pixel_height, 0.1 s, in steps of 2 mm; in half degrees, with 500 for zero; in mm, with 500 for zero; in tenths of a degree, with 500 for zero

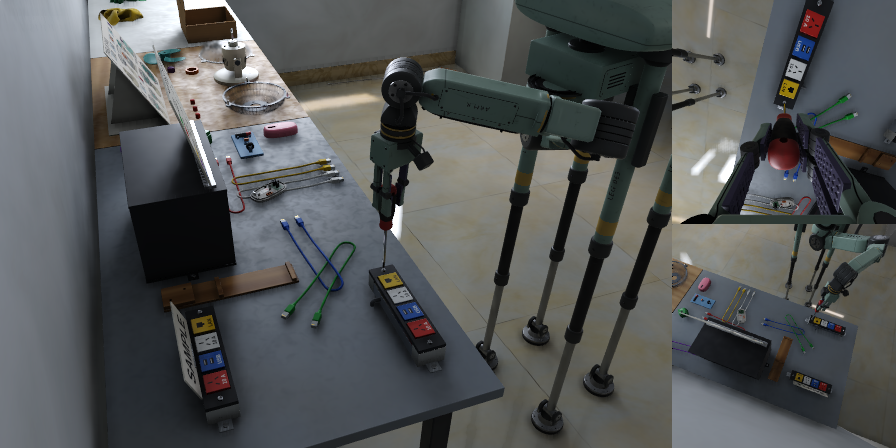R 104 646 1001, -3 100 5, -79 0 -61, 31. Base. Camera 1632, 0 57 82, 100 0 0

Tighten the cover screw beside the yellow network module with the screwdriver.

R390201491500500500491 B500500500
